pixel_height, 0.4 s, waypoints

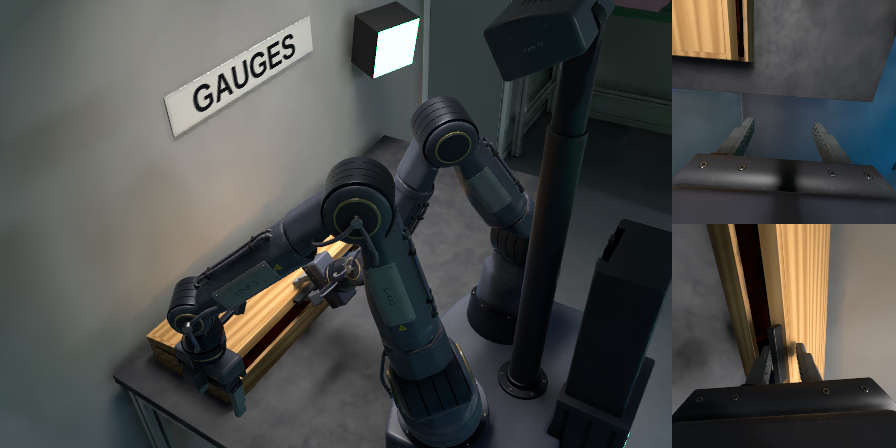R -133 951 993, -63 65 44, -53 -76 37, 32. L -258 885 667, 0 100 0, 82 0 -57, 78. Base. Camera 1068, -4 62 79, 100 7 0

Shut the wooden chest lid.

R307294102499500499499 L220396182501500499500 B500500500
